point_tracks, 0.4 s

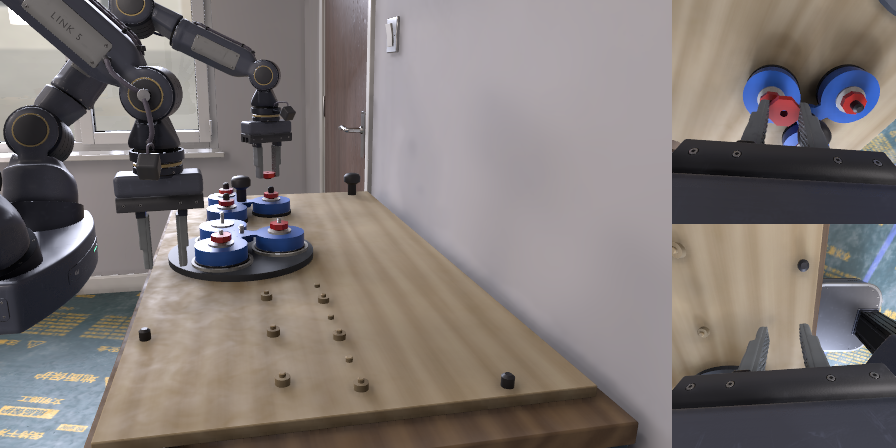R -237 47 773, -1 96 27, -96 7 -27, 35. L -163 -123 1321, -1 96 27, -81 15 -57, 33. Base. Camera 358, 0 -96 -27
0: (157.7, 171.8, 0.740)
1: (185.0, 255.1, 0.780)
2: (144.1, 258.5, 0.766)
10: (265.4, 120.2, 1.289)
11: (256.9, 172.3, 1.306)
12: (276.3, 170.1, 1.336)
base: (0.000, 0.000, 0.000)

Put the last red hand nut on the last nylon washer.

0: (133.2, 201.7, 0.682)
1: (163.5, 289.2, 0.725)
2: (118.9, 295.4, 0.704)
10: (253.1, 117.6, 1.205)
11: (251.6, 172.7, 1.230)
12: (258.1, 171.5, 1.245)
